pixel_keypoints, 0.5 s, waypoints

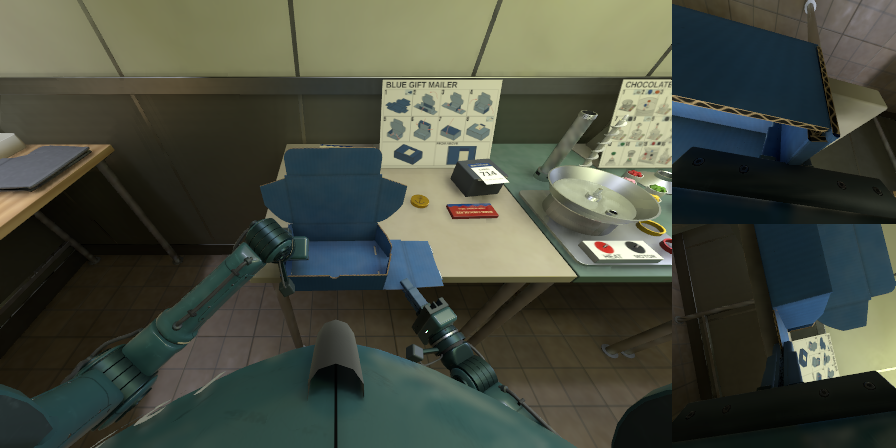R 167 147 574, -42 -66 63, 1 -69 -72, 2. L -117 77 617, -1 24 97, -100 1 -1, 9. Base. Head 0 46. Camera 515, 0 -70 -72

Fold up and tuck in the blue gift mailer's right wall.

R603661500567593496569587505 L445535501443544501464543501 B500500500
